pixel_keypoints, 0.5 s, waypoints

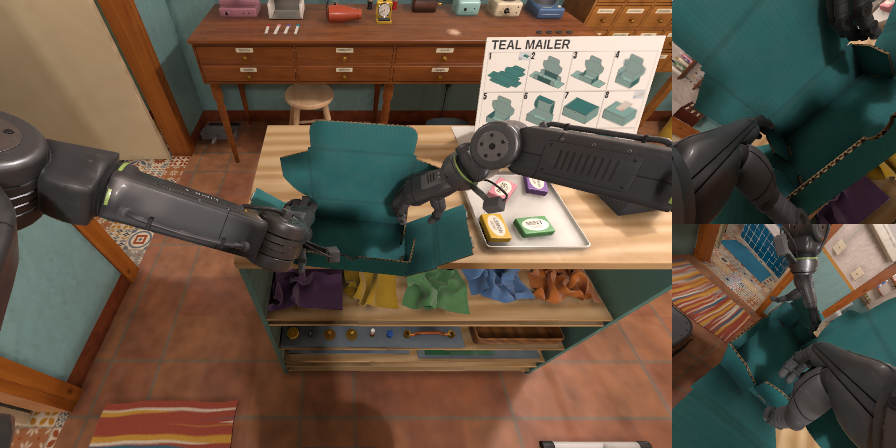R 156 -9 608, 7 57 82, -99 -5 13, 39, tips 12 13 104, 17 65 105, 4 66 105, -10 65 102, -23 67 92. L -56 30 631, 2 51 86, -10 86 -51, 81, tips 13 31 88, 18 -110 90, 3 -111 90, -11 -111 88, -26 -105 70. Base. Head 0 50. Camera 1379, 0 -64 -77

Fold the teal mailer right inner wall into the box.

R616398504612475497584472491t500500500i500500500m500499500r500500500l500500500 L464473513467559505474494509t500500501i500500500m500520509r500500499l500499500
